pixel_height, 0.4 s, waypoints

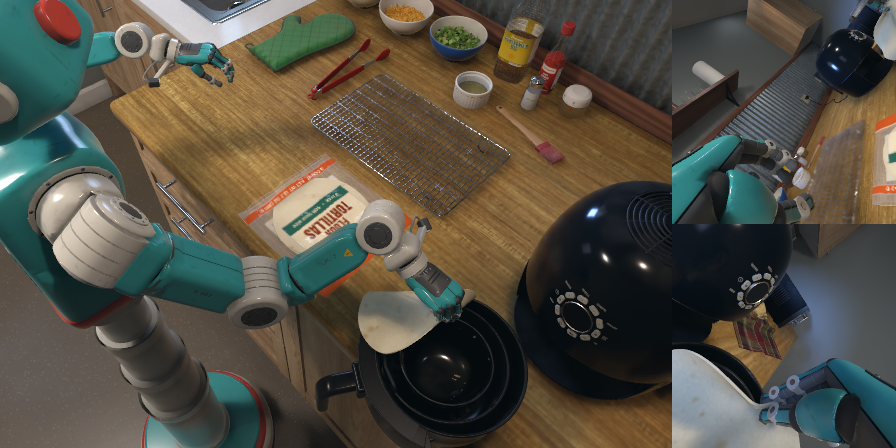R 163 652 321, 24 95 -20, 73 -32 -60, 0, tips 10 26 84, 18 31 82, 5 31 84, -6 28 38, -14 28 34. L -201 623 783, 57 82 -3, -82 57 4, 17, tips 10 -17 82, 16 -44 82, 4 -44 83, -7 -27 43, -14 -26 39. Camera 855, 1 81 59, 100 -1 0

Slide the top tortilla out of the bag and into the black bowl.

R468362152508500510500t501515495i496493497m498493496r500500500l500499501 L223079232500500500499t500500500i500500500m501499500r500500500l500500500
